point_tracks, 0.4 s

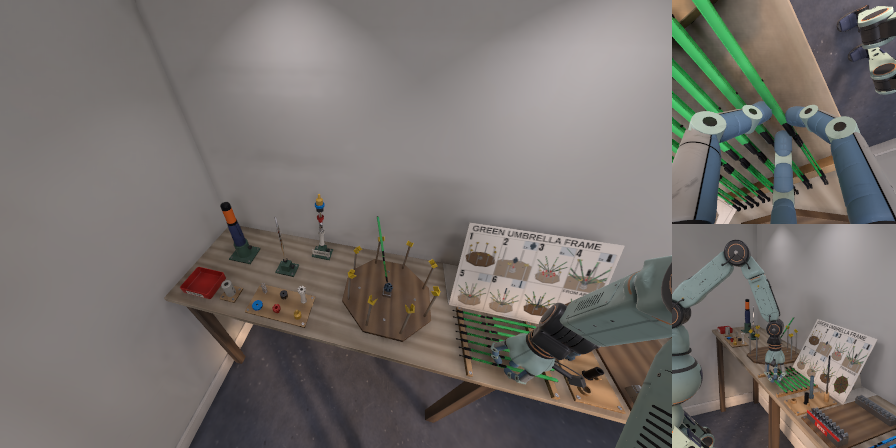R 485 402 633, 0 75 67, -96 18 -20, 19, tips 0 -21 147, 9 5 147, -18 10 147. Base. Camera 740, 0 -75 -67
0: (531.5, 349.6, 0.553)
1: (512.2, 363.2, 0.637)
2: (501.1, 367.5, 0.629)
3: (0.000, -0.021, 0.147)
4: (0.009, 0.005, 0.147)
5: (-0.018, 0.010, 0.147)
base: (0.000, 0.000, 0.000)

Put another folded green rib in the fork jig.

0: (532.5, 347.9, 0.549)
1: (510.8, 362.5, 0.631)
2: (503.8, 365.0, 0.627)
4: (0.005, 0.002, 0.145)
5: (-0.017, 0.010, 0.147)
